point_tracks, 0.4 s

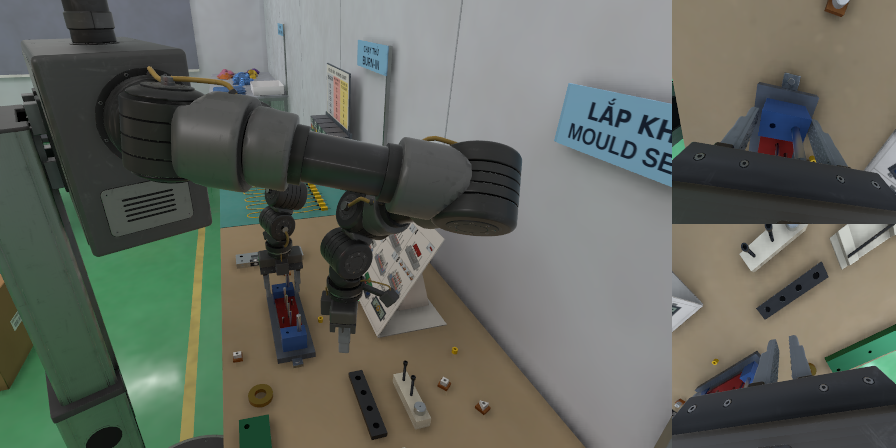R 17 235 813, 0 89 46, -10 46 -88, 16. L -146 179 1120, 1 88 47, 97 -13 22, 68. Base. Camera 728, 0 -89 -46
0: (344.4, 292.3, 0.757)
1: (344.3, 334.7, 0.829)
2: (342.8, 347.6, 0.797)
10: (278.7, 251.2, 1.064)
11: (297.8, 285.8, 1.130)
12: (265.9, 291.0, 1.111)
base: (0.000, 0.000, 0.000)

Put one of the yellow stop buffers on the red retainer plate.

0: (337.8, 278.5, 0.801)
1: (338.3, 317.7, 0.879)
2: (336.4, 333.9, 0.835)
10: (277.4, 236.0, 1.043)
11: (296.9, 272.2, 1.109)
12: (264.4, 277.2, 1.090)
